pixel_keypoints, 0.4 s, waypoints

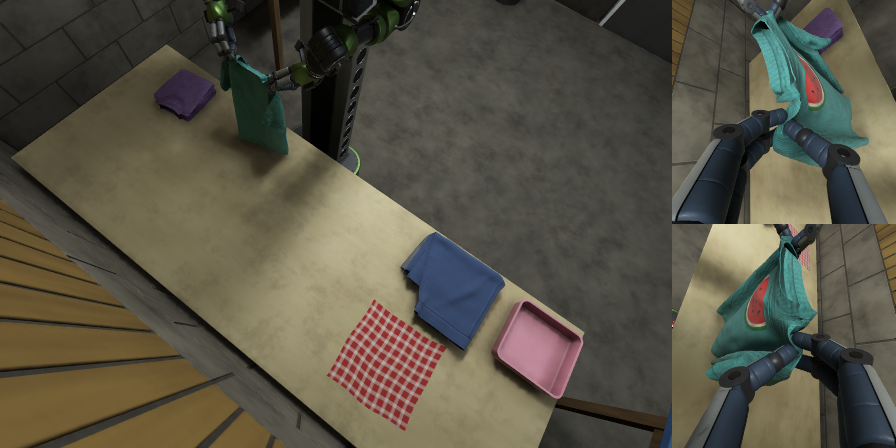R -310 -497 968, 20 93 29, -24 34 -91, 0, tips 0 5 142, 12 16 146, -12 14 143. L -178 -395 941, -86 12 50, 48 -15 86, 0, tips 0 8 146, 12 -5 147, -12 -5 148. Base. Camera 1113, 8 -35 -93

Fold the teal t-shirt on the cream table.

R383182499397252503393249495t500516488i500485494m500485493 L472273499441296503435293495t500473484i500519490m500522488 B500500500
